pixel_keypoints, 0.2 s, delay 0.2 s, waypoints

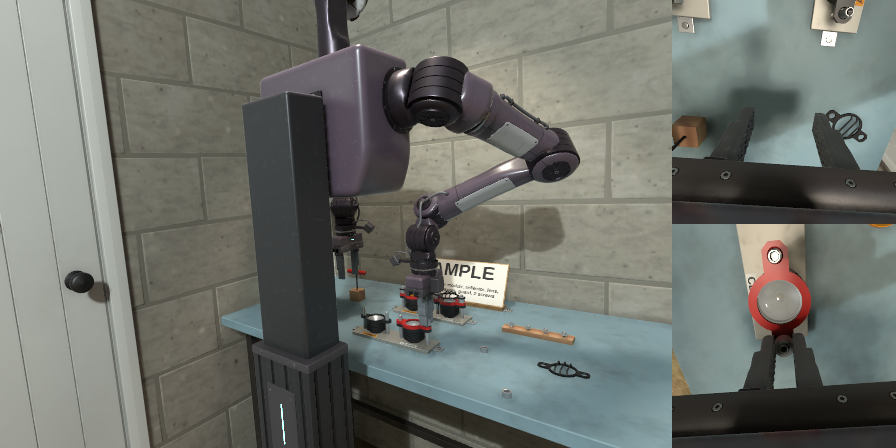R 228 240 976, 7 99 11, 66 -13 74, 16. L 39 153 1209, 7 99 11, -66 13 -74, 55. Base. Camera 439, -7 -99 -11

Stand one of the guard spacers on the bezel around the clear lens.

R587572501586645503591639497 L509515500504575500519567500 B500500500
